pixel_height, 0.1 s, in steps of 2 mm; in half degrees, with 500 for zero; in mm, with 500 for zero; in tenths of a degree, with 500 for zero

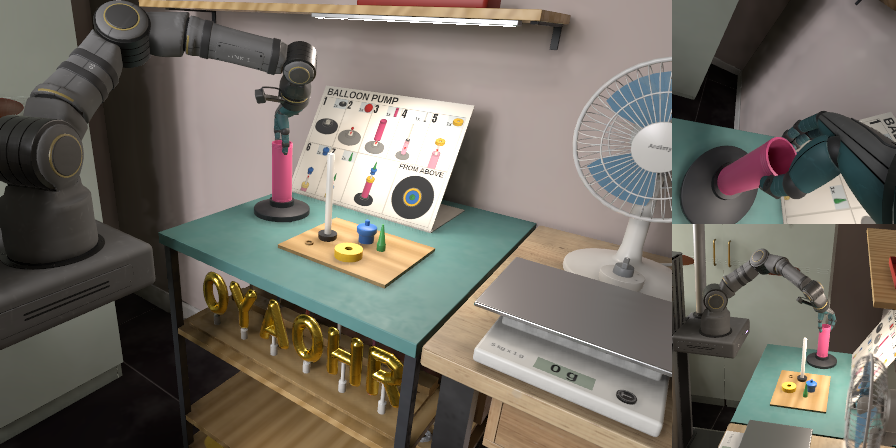R -107 261 1083, -1 100 0, -27 0 96, 39, tips 13 14 104, 18 66 105, 3 65 105. Base. Camera 1300, 2 38 93, 100 -5 0

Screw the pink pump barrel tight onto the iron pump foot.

R282146520500546500485t501514498i499491499m500493499 B500500500
